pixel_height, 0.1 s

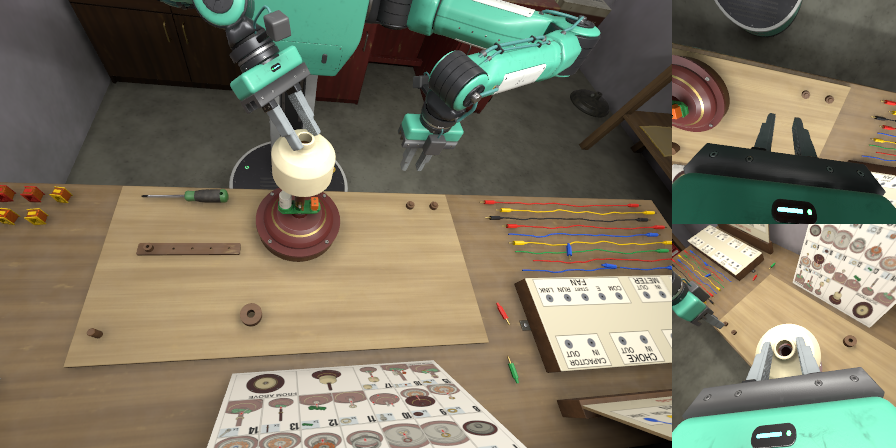R 1 374 382, 58 70 -42, -59 0 -81, 35. L 248 501 460, 0 100 -1, 100 0 10, 26. Base. Camera 694, 13 86 50, 99 -15 0

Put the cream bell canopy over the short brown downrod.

R302137315500500500490 L412163193 B500500500
